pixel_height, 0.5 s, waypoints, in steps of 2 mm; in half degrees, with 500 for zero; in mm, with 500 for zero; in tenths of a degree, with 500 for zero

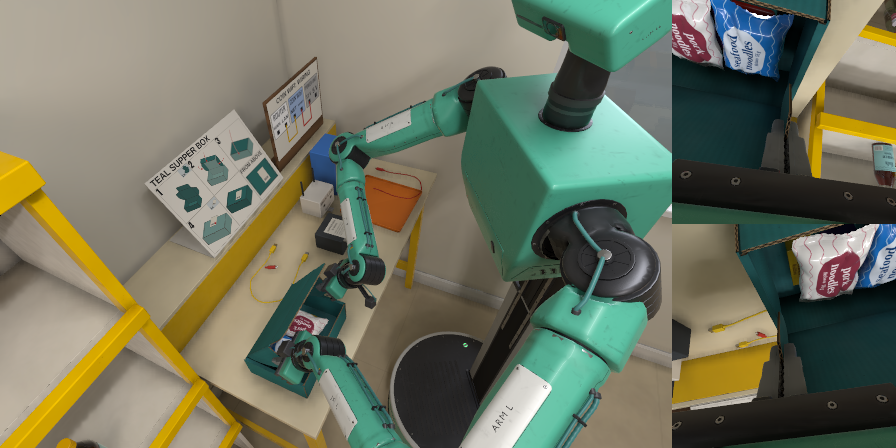R -100 912 617, -62 73 29, -46 -4 -88, 2. L -202 909 401, -62 73 29, -39 3 -92, 2. Base. Camera 1931, -5 73 68, 100 6 0

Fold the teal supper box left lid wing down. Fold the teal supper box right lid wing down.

R322286505504497503498 L279360508501504505498 B501500500
